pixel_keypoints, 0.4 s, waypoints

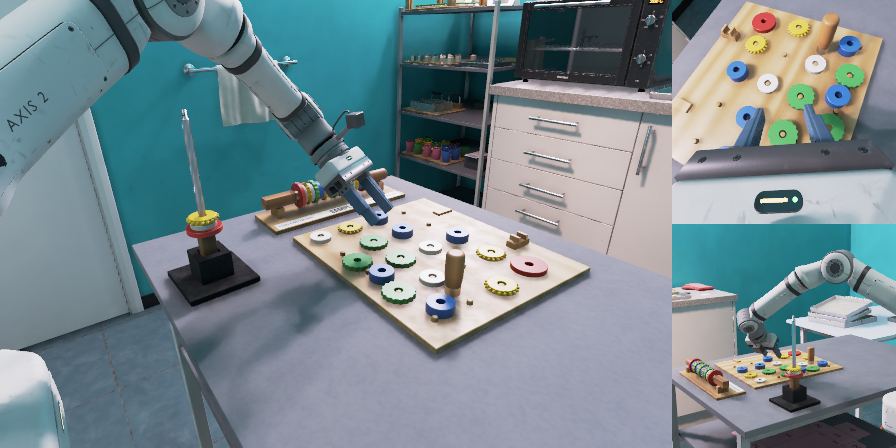R 77 -22 777, 64 77 -2, -48 38 -79, 51. Base. Camera 389, -4 -91 -42

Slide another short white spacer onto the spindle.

R544422493593487498582509496 B500500500
